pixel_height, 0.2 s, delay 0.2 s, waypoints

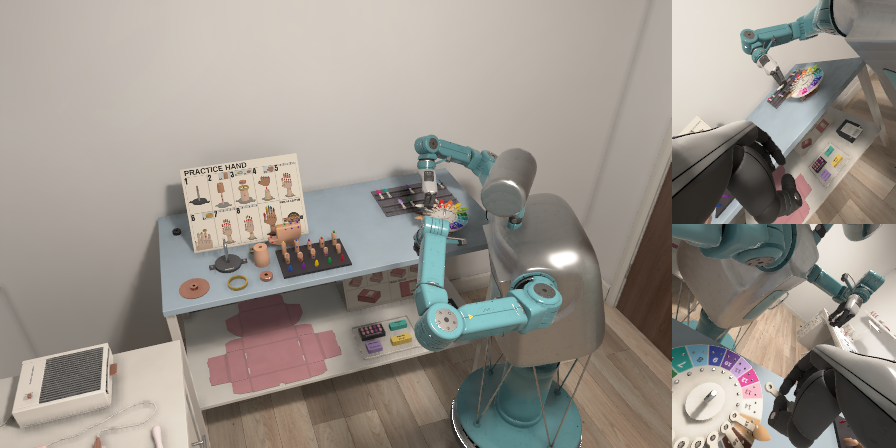R 307 1100 1636, -4 100 -1, -4 -1 -100, 0, tips 18 35 107, 19 53 108, 7 43 69. L 239 1055 1280, -1 100 1, 15 1 -99, 8, tips 18 -31 106, 18 -63 108, 7 -44 74. Base. Camera 1221, -1 58 81, 100 2 0

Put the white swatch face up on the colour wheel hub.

R429216079500452502501t499503499i500498499m500500501 L422260165500500500499t500501500i500501500m500500500 B500500500
